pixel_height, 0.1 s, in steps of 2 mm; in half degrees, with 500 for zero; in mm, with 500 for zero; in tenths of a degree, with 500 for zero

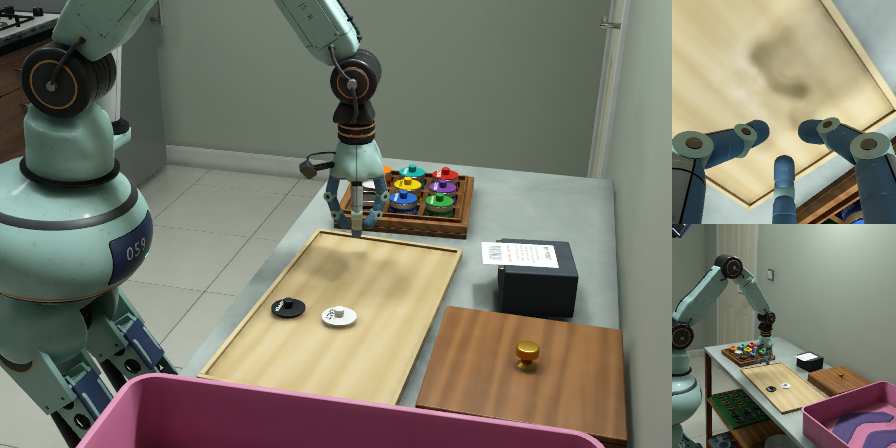R 35 600 1287, 1 100 1, 2 -1 100, 28, tips 0 -22 147, 19 11 147, -19 11 147. Base. Camera 1484, 0 42 91, 100 0 0

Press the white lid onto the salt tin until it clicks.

R351237442499501500501t500501500i500499500m500500500
